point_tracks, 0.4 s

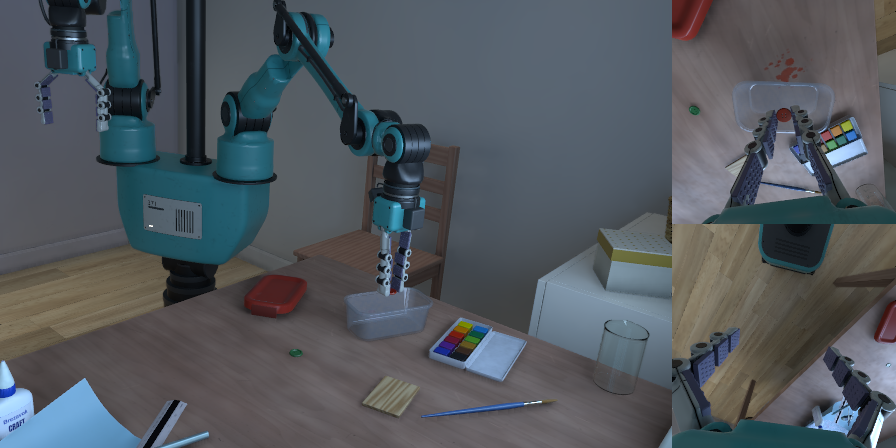R -520 -192 1239, -7 95 31, 96 15 -25, 116. L 101 106 1135, -7 95 31, 77 -15 62, 22. Camera 543, 7 -95 -31
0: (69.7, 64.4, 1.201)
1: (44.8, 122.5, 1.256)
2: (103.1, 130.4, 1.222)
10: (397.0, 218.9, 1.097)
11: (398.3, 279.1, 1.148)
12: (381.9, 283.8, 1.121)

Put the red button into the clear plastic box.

0: (69.7, 64.4, 1.201)
1: (44.7, 122.5, 1.256)
2: (103.0, 130.4, 1.222)
10: (393.6, 243.8, 1.111)
11: (394.5, 302.4, 1.160)
12: (379.4, 307.1, 1.137)
